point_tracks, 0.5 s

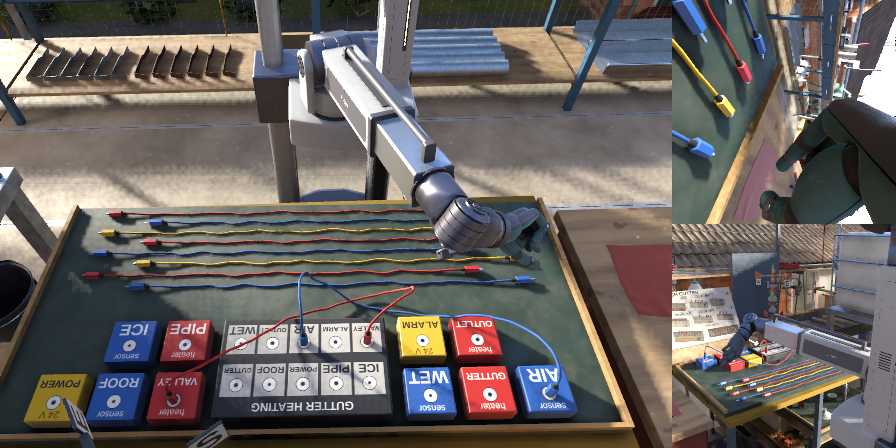R 378 57 900, 72 64 28, 36 -69 63, 8, tips 16 29 122, 15 66 123, 7 37 87, -9 31 79, -18 32 70. Base. Camera 849, 0 -64 -77
0: (494.6, 212.7, 0.866)
1: (533.2, 258.6, 0.891)
2: (534.7, 248.0, 0.908)
3: (0.016, 0.029, 0.122)
4: (0.015, 0.066, 0.123)
5: (0.007, 0.037, 0.087)
6: (-0.009, 0.031, 0.079)
7: (-0.018, 0.032, 0.070)
base: (0.000, 0.000, 0.000)

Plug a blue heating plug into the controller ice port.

0: (487.7, 228.5, 0.899)
1: (527.7, 269.0, 0.926)
2: (528.0, 258.1, 0.944)
3: (0.015, 0.028, 0.122)
4: (0.015, 0.067, 0.122)
5: (0.007, 0.036, 0.086)
6: (-0.009, 0.031, 0.078)
7: (-0.018, 0.033, 0.071)
